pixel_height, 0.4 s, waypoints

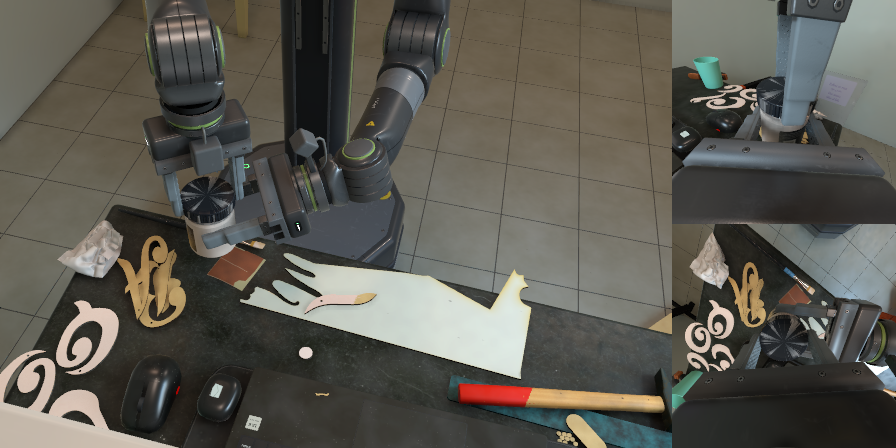R -140 607 586, 0 100 -1, 92 1 40, 66. L -142 650 586, -95 21 -25, -26 0 97, 58. Camera 783, 2 74 67, 100 -3 0

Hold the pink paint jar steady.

R206196175501600500490 L209219134499500500490
